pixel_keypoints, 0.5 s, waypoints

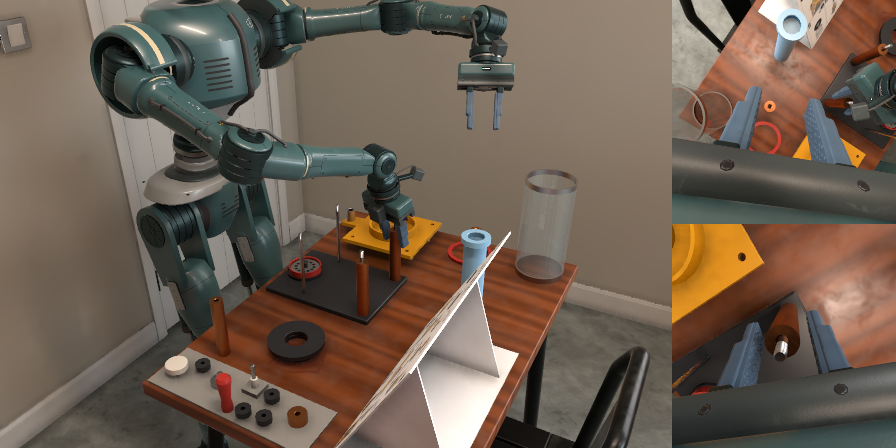R 133 30 1397, 23 76 61, 65 34 -68, 41. L 302 -206 1280, -5 100 -2, -99 -5 17, 41. Base. Camera 818, -4 -88 -47

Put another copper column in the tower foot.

R537424469537485470556499468 L648262500
